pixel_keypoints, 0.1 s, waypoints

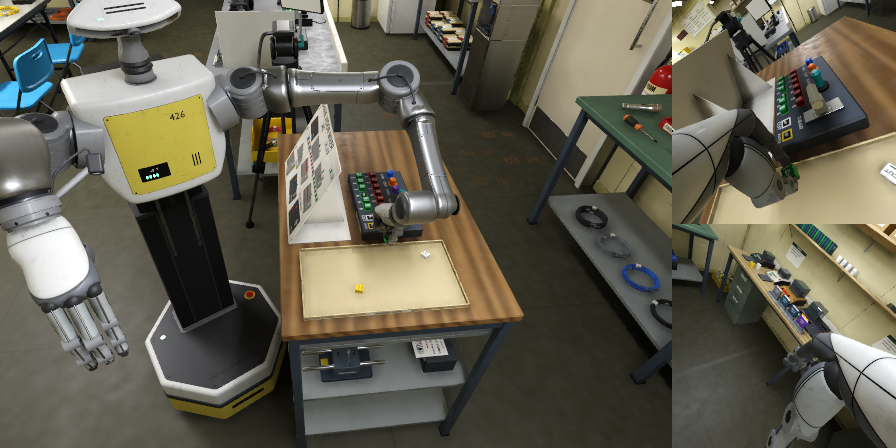R -314 124 548, -3 72 69, 57 58 -58, 104, tips 9 -10 133, 25 112 135, 7 113 135, -11 113 131. L 146 36 1143, -2 72 69, 40 64 -65, 5, tips 16 -34 134, 18 -64 136, 7 -48 71, -11 -45 62. Base. Camera 899, 3 -72 -69

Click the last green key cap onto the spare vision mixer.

R229547500258590500279687500 L553450521550500524546495517t505463483i506536481m500499497r500500499 B500501500
